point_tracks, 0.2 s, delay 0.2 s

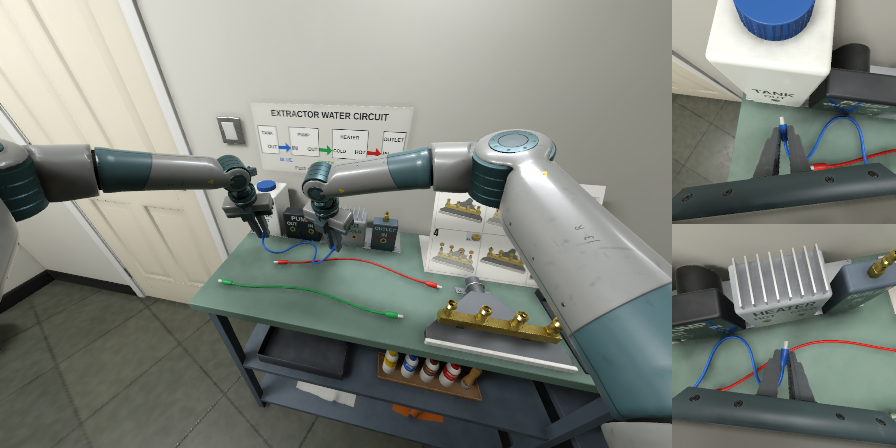R -3 68 701, 12 63 77, 86 32 -40, 14. L -244 31 753, 3 60 80, 100 -8 2, 14. Camera 523, 0 -82 -57
0: (328.5, 220.5, 0.609)
1: (329.6, 242.9, 0.708)
2: (338.8, 246.8, 0.694)
10: (250.5, 209.3, 0.657)
11: (267.5, 231.9, 0.754)
12: (257.5, 232.8, 0.753)

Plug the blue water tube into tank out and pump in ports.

0: (306.4, 215.6, 0.634)
1: (307.7, 238.5, 0.731)
2: (313.6, 239.5, 0.728)
10: (242.3, 208.1, 0.668)
11: (260.4, 231.7, 0.760)
12: (255.0, 231.3, 0.764)
